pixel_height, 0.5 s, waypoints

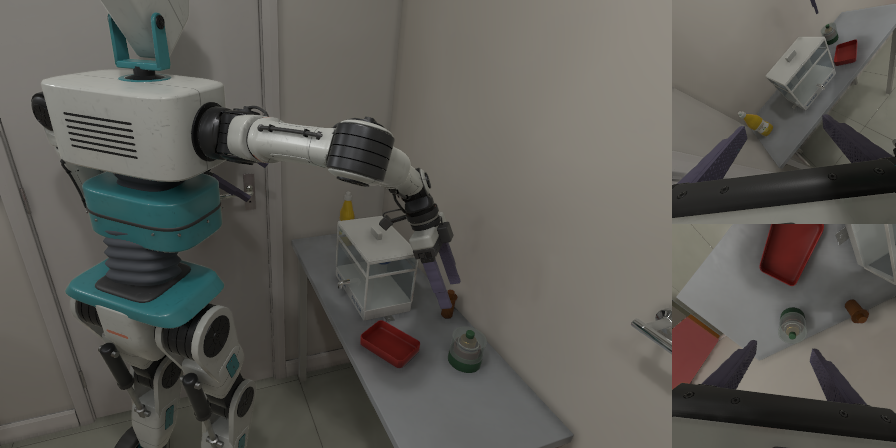R 277 566 789, 41 90 -18, 42 -1 91, 90. L -218 467 1167, 82 57 4, -25 42 -87, 128. Camera 773, 2 46 89, 100 -4 0

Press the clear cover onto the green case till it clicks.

R448288209500500500500 L254179305500500500500
